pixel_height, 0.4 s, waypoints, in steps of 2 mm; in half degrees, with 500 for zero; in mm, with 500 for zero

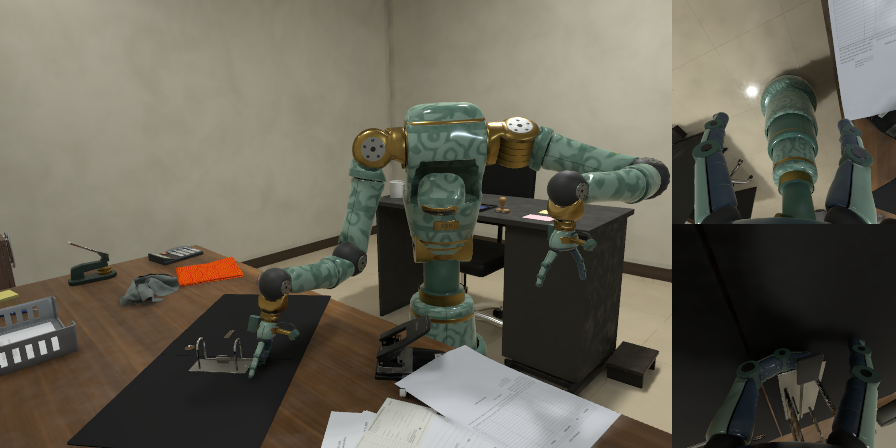R -180 493 861, -22 95 -21, -18 -26 -95, 31, tips 0 13 78, 0 55 94. L 412 327 841, 0 100 0, -96 0 -27, 83, tips 0 50 96, 0 -49 97. Camera 1241, -1 23 97, 100 6 0

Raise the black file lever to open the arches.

R259364378524500495505t500496494i500500500 L561278457
